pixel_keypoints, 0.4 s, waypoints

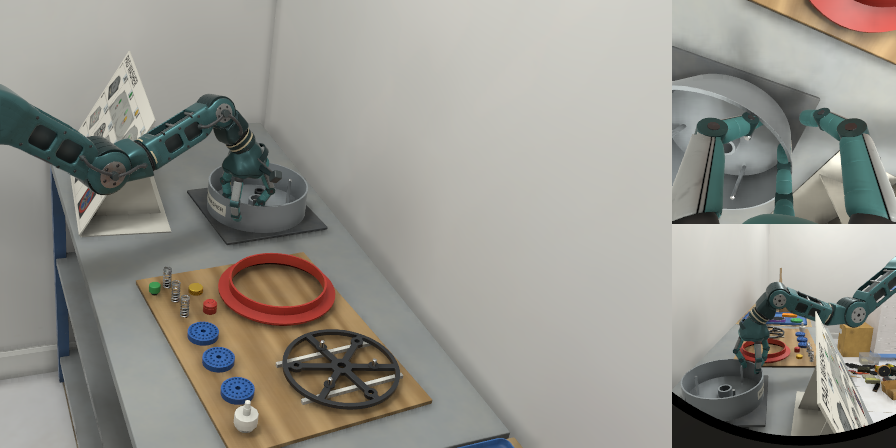R -204 -34 1802, -13 85 51, -95 5 -32, 46, tips 0 -31 153, 26 15 152, -28 16 153. Base. Camera 945, 13 -86 -49

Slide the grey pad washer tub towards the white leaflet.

R404413482411487480388489482t500504499i500500500m506497498 B500500499
